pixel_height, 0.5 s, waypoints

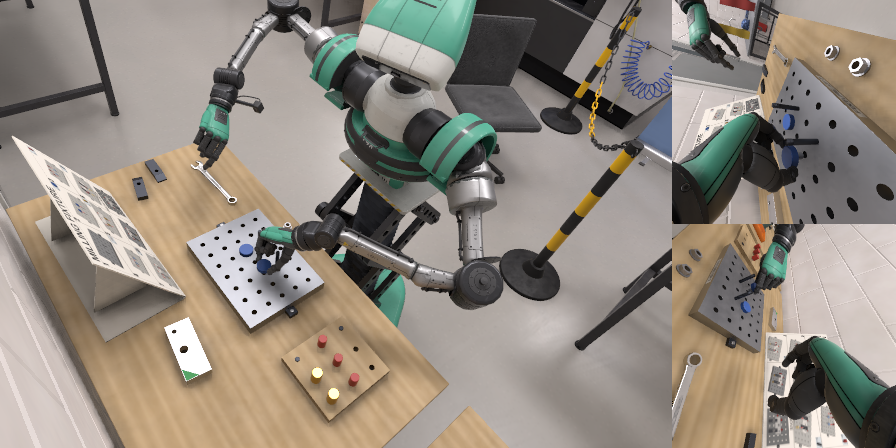R -230 811 892, -45 82 -35, 31 -22 -92, 32, tips 15 14 124, 15 79 125, 6 44 74, -10 40 67, -22 39 60. L -45 902 641, -41 85 -33, 65 2 -76, 20, tips 15 -22 124, 15 -67 126, 6 -45 63, -10 -42 56, -22 -41 51. Base. Camera 970, 11 75 65, 99 -14 0

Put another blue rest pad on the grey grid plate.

R204158159t500500500i500500500m500501500r500500500l500500500 L263264056498500499485t501489498i502510497m500500500r500500500l501501501 B500500500
